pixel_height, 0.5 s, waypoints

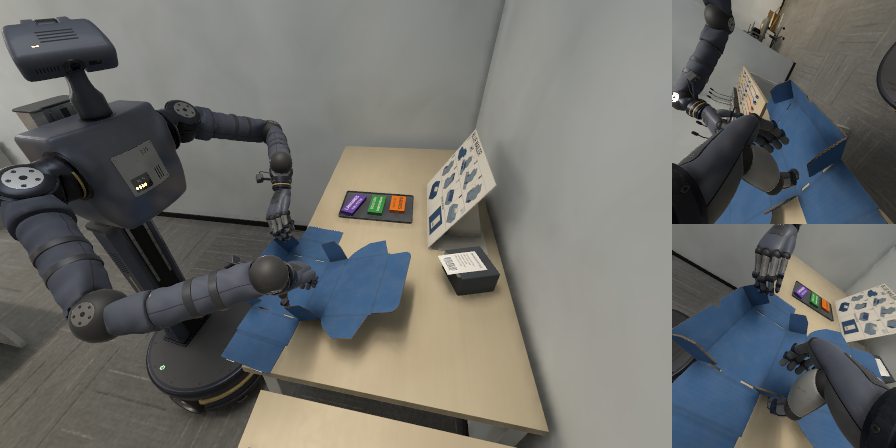R -145 603 490, -9 100 4, 34 0 94, 52, tips 15 13 125, 21 80 126, 4 81 125, -12 81 122, -28 83 109. L -192 606 739, 32 93 -17, 42 2 91, 40, tips 15 -20 124, 21 -75 125, 4 -75 126, -12 -76 122, -27 -78 109. Base. Camera 721, -4 62 79, 100 6 0

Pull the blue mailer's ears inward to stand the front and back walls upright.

R292293118500500500501t500500500i500500500m500500500r500500500l501500500 L283227115498509491502t500501500i500500500m500500500r500500500l500500500 B500500500
